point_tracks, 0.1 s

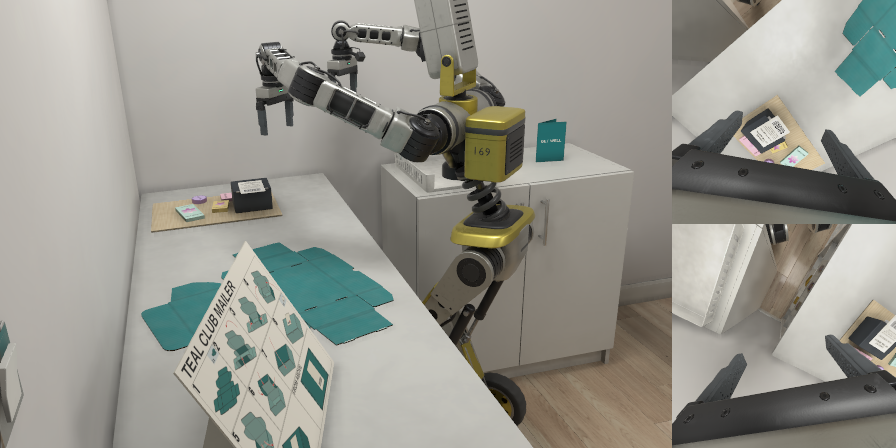R 26 -424 2212, 5 93 36, -55 33 -77, 110. L -172 -285 1954, 5 93 37, -55 33 -77, 110. Base. Camera 1534, -5 -93 -37
0: (341.2, 57.9, 2.169)
1: (353.3, 91.3, 2.262)
2: (331.9, 98.5, 2.163)
10: (272.7, 84.3, 1.910)
11: (262.0, 130.5, 1.905)
12: (289.6, 120.8, 2.004)
base: (0.000, 0.000, 0.000)

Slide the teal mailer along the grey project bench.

0: (341.3, 57.8, 2.168)
1: (353.4, 91.3, 2.262)
2: (332.0, 98.5, 2.162)
10: (272.7, 84.4, 1.910)
11: (262.0, 130.7, 1.904)
12: (289.6, 120.9, 2.004)
base: (0.000, 0.000, 0.094)
